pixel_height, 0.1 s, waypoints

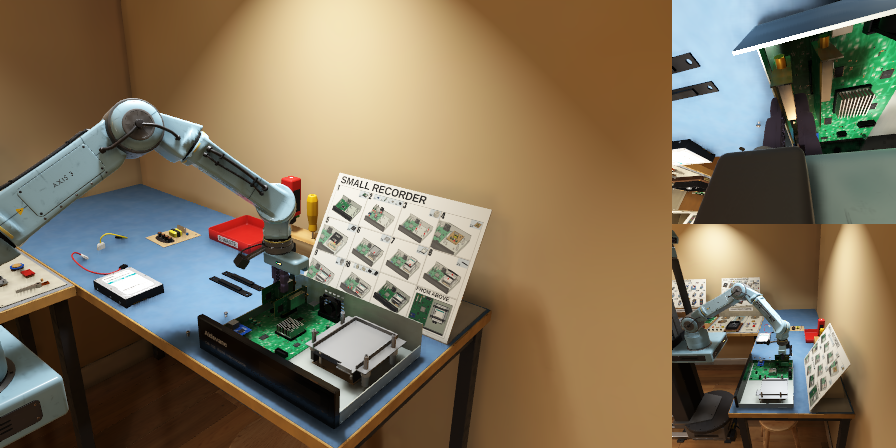R -122 584 1098, 1 100 1, 77 0 -64, 11. Base. Camera 656, 1 37 93, 100 -2 0

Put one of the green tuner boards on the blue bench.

R256277092500499500489 B500500500
